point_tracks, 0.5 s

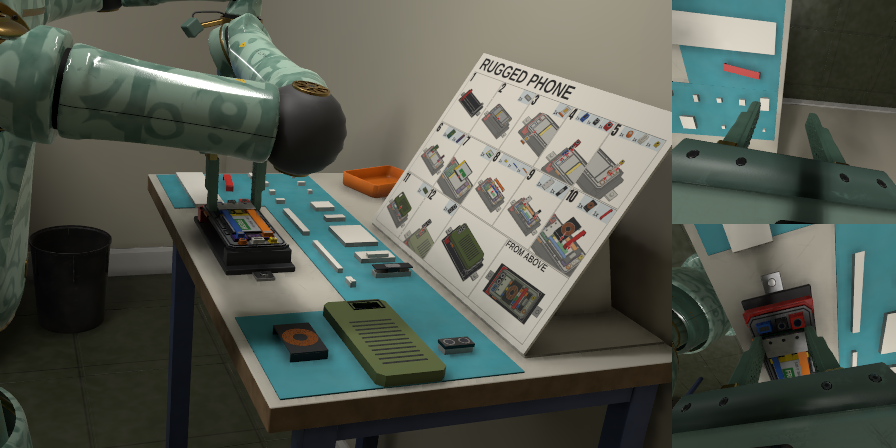R -141 -32 1139, -9 94 32, 93 -3 36, 51. L -169 -195 1392, -10 94 33, -23 -34 91, 58. Base. Camera 403, 10 -94 -33
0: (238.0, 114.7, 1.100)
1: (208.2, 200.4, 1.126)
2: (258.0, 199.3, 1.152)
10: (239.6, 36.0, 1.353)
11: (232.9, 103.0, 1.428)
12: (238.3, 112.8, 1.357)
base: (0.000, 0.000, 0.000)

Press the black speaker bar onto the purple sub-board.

0: (237.6, 114.9, 1.100)
1: (202.3, 200.7, 1.123)
2: (262.7, 199.4, 1.154)
10: (240.2, 36.0, 1.353)
11: (233.5, 102.9, 1.428)
12: (238.8, 112.7, 1.357)
